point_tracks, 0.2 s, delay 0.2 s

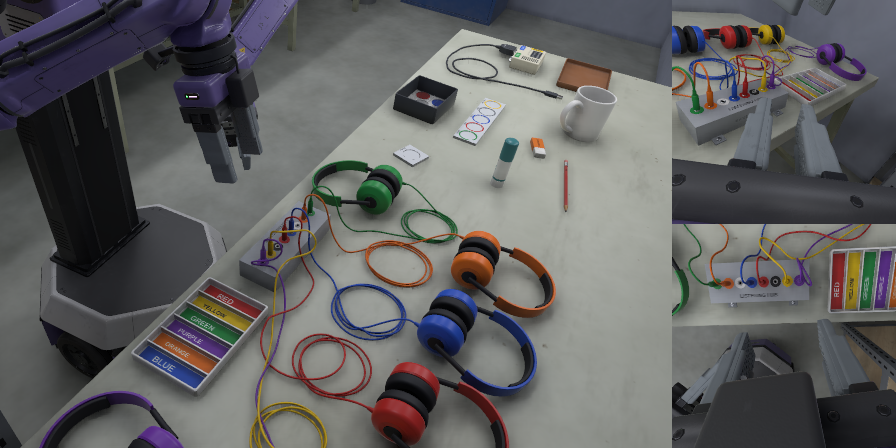R -126 -84 687, 15 79 59, -35 60 -72, 60. L -156 -100 823, 25 76 -61, -96 11 -26, 24. Camera 1327, 9 -75 -66
0: (210.2, 67.4, 0.616)
1: (251.2, 142.3, 0.716)
2: (221.3, 174.2, 0.658)
10: (224.1, 109.4, 0.896)
11: (219.1, 159.4, 0.817)
12: (248.1, 157.2, 0.829)

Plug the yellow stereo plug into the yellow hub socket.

done
